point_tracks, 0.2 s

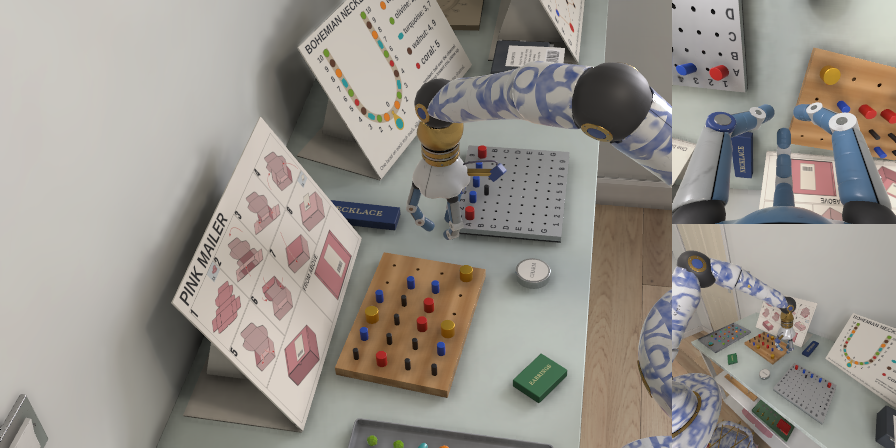R 179 0 1630, 10 72 68, -60 59 -54, 26, tips 0 -21 146, 18 11 147, -18 10 146. Camera 2017, -10 -73 -67
0: (440.0, 168.5, 1.548)
1: (448.9, 214.7, 1.643)
2: (434.0, 230.9, 1.618)
3: (0.000, -0.021, 0.146)
4: (0.018, 0.011, 0.147)
5: (-0.018, 0.010, 0.146)

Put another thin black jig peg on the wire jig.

0: (425.3, 186.9, 1.519)
1: (434.6, 232.8, 1.614)
2: (420.0, 250.0, 1.588)
4: (0.018, 0.011, 0.146)
5: (-0.019, 0.010, 0.147)
